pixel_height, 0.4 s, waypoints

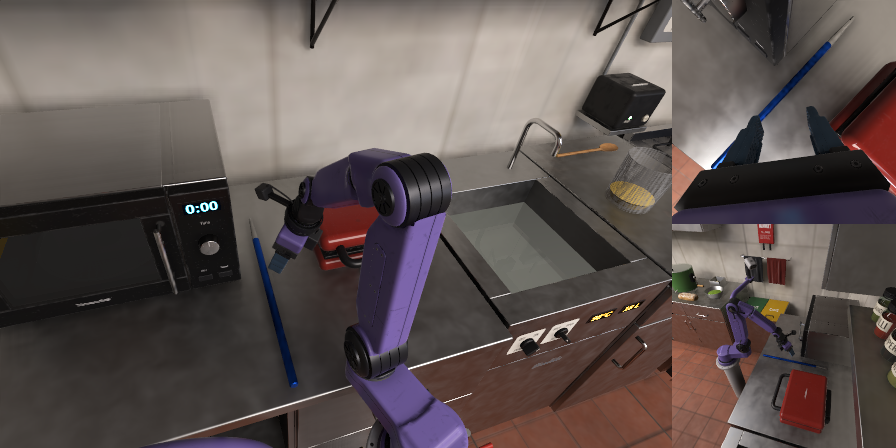R -68 608 575, -30 93 21, 31 -12 94, 60. Camera 760, 5 67 74, 100 -7 0

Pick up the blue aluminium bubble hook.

R273262117478570524494
